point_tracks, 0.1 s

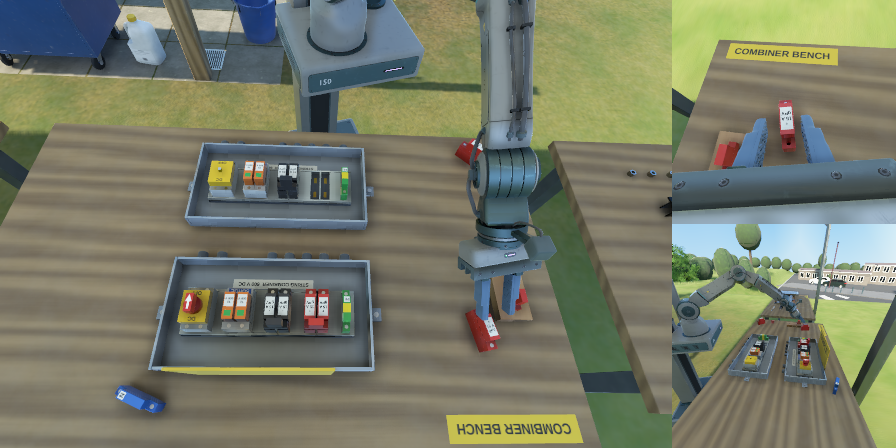R 261 138 527, 10 94 32, -98 15 -13, 36. Base. Camera 606, 5 -45 -89
0: (499.0, 239.4, 0.488)
1: (509.9, 304.1, 0.531)
2: (478.6, 310.4, 0.524)
base: (0.000, 0.000, 0.000)

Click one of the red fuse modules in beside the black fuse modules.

0: (497.7, 242.6, 0.492)
1: (508.6, 306.7, 0.534)
2: (477.6, 313.0, 0.527)
